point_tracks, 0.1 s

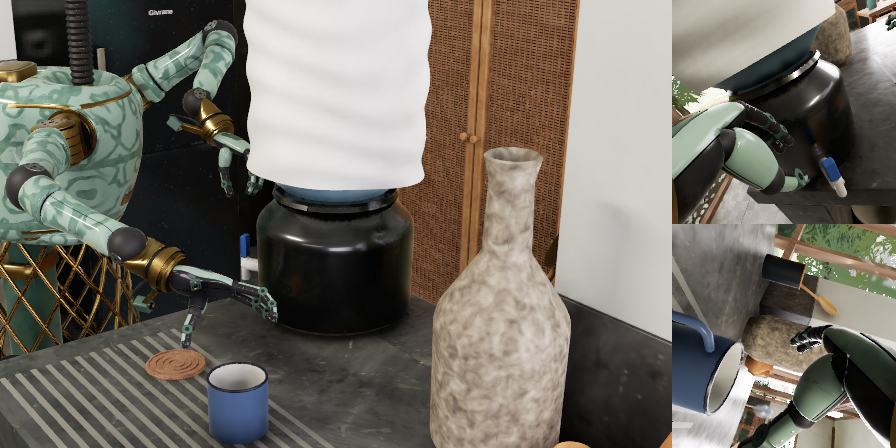R -143 147 1345, 35 75 -56, 93 -26 24, 81, tips 13 -22 97, 18 100 97, 3 101 98. L -175 -63 1813, 4 100 -9, -90 7 44, 30, tips 13 -18 104, 18 -61 105, 3 -61 105. Camera 735, 1 -94 -34
0: (204.4, 262.8, 1.412)
1: (193.3, 342.1, 1.333)
2: (264.5, 320.8, 1.357)
3: (0.013, -0.022, 0.097)
4: (0.018, 0.100, 0.097)
5: (0.003, 0.101, 0.098)
10: (237.4, 123.9, 1.824)
11: (227.5, 189.8, 1.824)
12: (251.0, 187.4, 1.802)
13: (0.013, -0.018, 0.104)
14: (0.018, -0.061, 0.105)
15: (0.003, -0.061, 0.105)

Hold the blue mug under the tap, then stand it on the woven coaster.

0: (209.2, 278.7, 1.420)
1: (196.3, 353.9, 1.333)
2: (267.9, 334.3, 1.358)
5: (0.003, 0.101, 0.099)
10: (238.2, 130.3, 1.825)
11: (228.4, 196.2, 1.823)
12: (251.6, 193.5, 1.800)
13: (0.013, -0.018, 0.105)
15: (0.004, -0.061, 0.105)
